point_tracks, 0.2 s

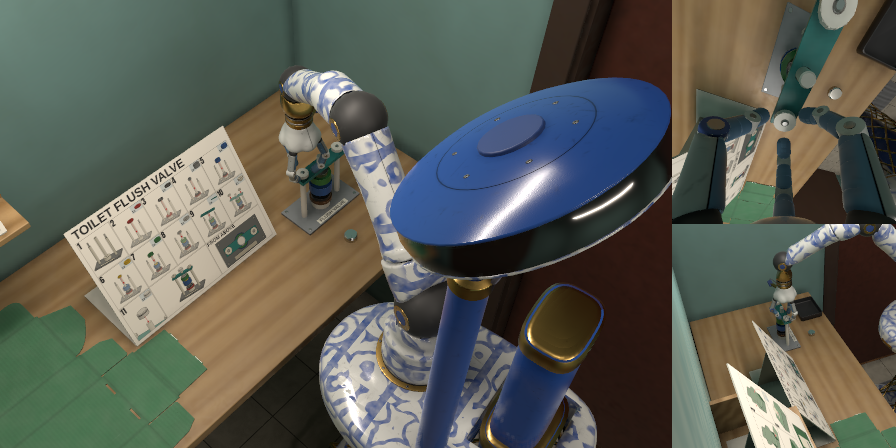R -78 -126 1762, 0 63 78, 62 61 -50, 39, tips 0 -27 146, 24 14 146, -24 14 147. Base. Camera 1472, 0 -63 -78
0: (298.8, 129.7, 1.669)
1: (293.1, 160.4, 1.777)
2: (308.6, 175.3, 1.747)
3: (0.000, -0.027, 0.146)
4: (0.024, 0.014, 0.146)
5: (-0.024, 0.014, 0.147)
base: (0.000, 0.000, 0.000)

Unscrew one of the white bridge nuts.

0: (299.4, 133.5, 1.678)
1: (293.8, 163.7, 1.786)
2: (309.2, 178.7, 1.756)
